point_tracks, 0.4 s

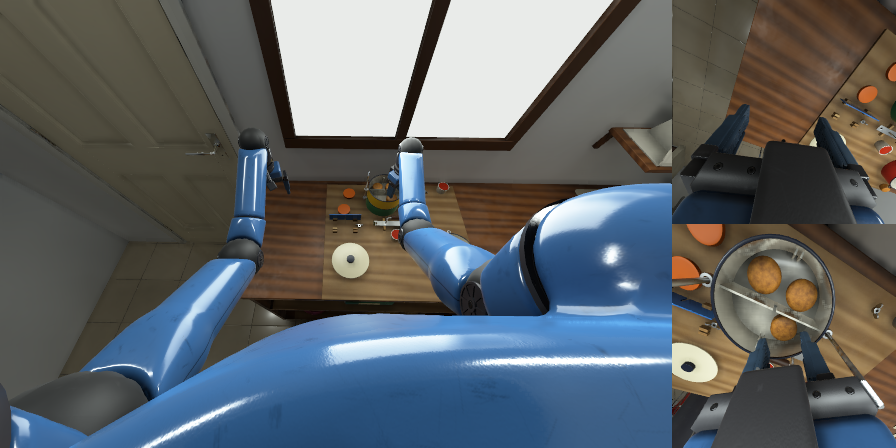R 246 -136 934, 0 49 87, 81 -51 29, 45. L -226 -114 809, 0 49 87, 97 -22 13, 94. Base. Camera 893, 0 -49 -87
0: (401.4, 170.3, 0.830)
1: (388.1, 194.0, 0.925)
2: (399.7, 186.7, 0.944)
10: (263.3, 167.8, 0.704)
11: (288.2, 188.1, 0.816)
12: (256.6, 194.6, 0.802)
base: (0.000, 0.000, 0.000)

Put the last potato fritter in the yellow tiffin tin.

0: (408.7, 172.6, 0.806)
1: (393.9, 196.2, 0.902)
2: (406.7, 189.7, 0.918)
10: (263.3, 167.8, 0.705)
11: (288.2, 188.1, 0.816)
12: (256.6, 194.6, 0.802)
